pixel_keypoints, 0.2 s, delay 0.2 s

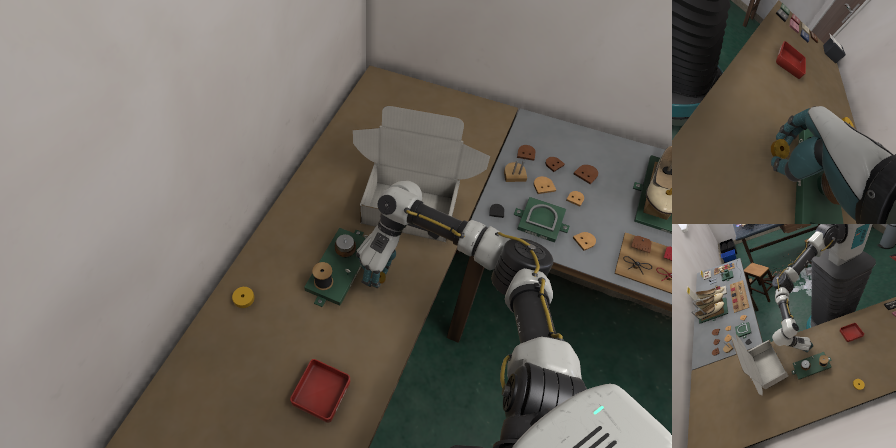R 107 129 1395, 3 58 81, -62 65 -44, 25, tips 15 27 124, 24 66 125, 7 66 125, -10 43 56, -22 42 51. Base. Camera 2051, -4 -58 -82

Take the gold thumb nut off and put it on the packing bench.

R544545512545577509539588513t501510498i499494499m500496499r500500500l500500500 B500500500
